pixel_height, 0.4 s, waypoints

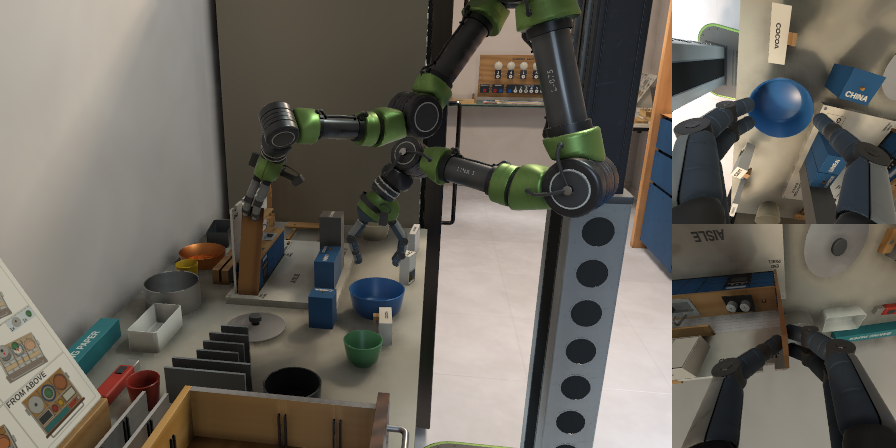R -194 410 1301, -37 93 0, -13 -5 -99, 0, tips 0 -8 145, 12 8 146, -12 8 146. L 89 490 1215, 0 100 0, -100 0 2, 65, tips 0 42 145, 12 -40 146, -12 -41 147. Base. Camera 640, 0 32 95, 100 0 0

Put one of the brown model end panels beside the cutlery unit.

R244214220497500494500t500516492i500484492m500486493 L376256150500500500501t500500500i500500500m500500499 B500500500
